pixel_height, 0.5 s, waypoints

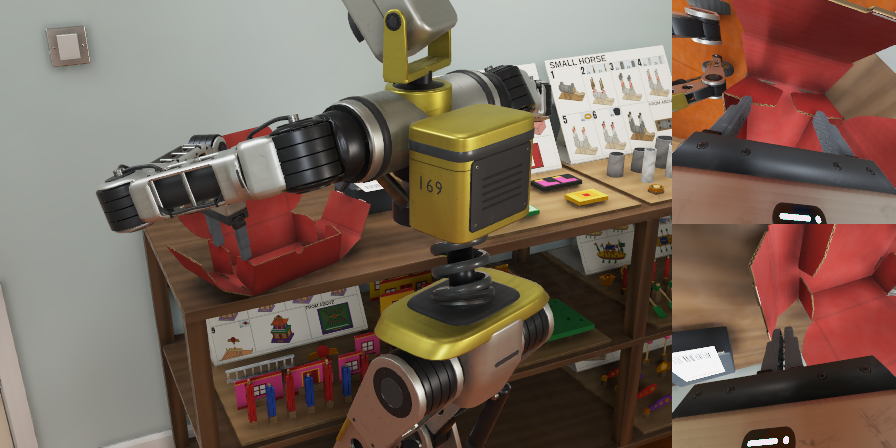R -10 586 1631, -53 83 15, -62 -27 -74, 4. L -235 632 1422, 12 99 9, -65 0 76, 86. Base. Camera 718, -2 38 92, 100 4 0

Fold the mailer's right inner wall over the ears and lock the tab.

R345197094498492521536 L230250075497500499501 B500500500
